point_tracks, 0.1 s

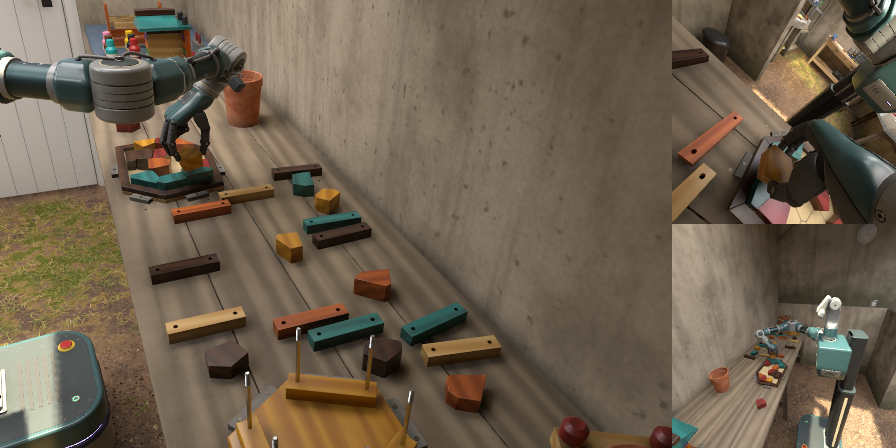R -329 -161 1229, -6 85 53, -84 25 -49, 43, tips 15 15 124, 24 73 125, 7 71 125, -10 42 56, -22 41 51. Base. Camera 625, 5 -85 -52
0: (182.6, 98.9, 1.166)
1: (200.9, 148.4, 1.244)
2: (173.7, 153.5, 1.213)
3: (0.015, 0.015, 0.124)
4: (0.024, 0.073, 0.125)
5: (0.007, 0.071, 0.125)
6: (-0.010, 0.042, 0.056)
7: (-0.022, 0.041, 0.051)
base: (0.000, 0.000, 0.000)

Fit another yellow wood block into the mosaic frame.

0: (177.4, 94.4, 1.193)
1: (191.0, 142.8, 1.271)
2: (173.2, 148.3, 1.240)
3: (0.016, 0.026, 0.123)
4: (0.024, 0.067, 0.124)
5: (0.006, 0.067, 0.124)
6: (-0.010, 0.043, 0.056)
7: (-0.021, 0.041, 0.051)
